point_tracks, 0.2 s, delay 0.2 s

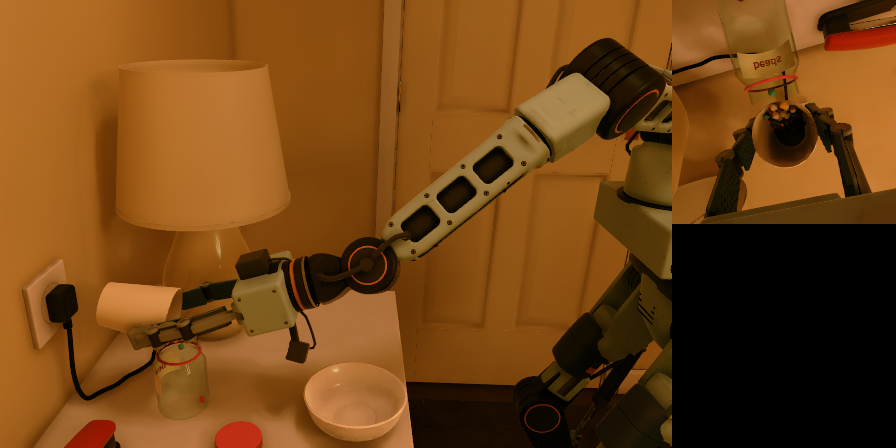R -226 121 710, -96 25 15, -6 36 -93, 66. Camera 1296, 1 -93 -35
0: (244.3, 297.0, 0.691)
1: (166.9, 302.5, 0.750)
2: (142.9, 337.9, 0.670)

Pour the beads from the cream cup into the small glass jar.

0: (247.7, 302.5, 0.693)
1: (166.9, 303.8, 0.744)
2: (145.6, 335.3, 0.674)
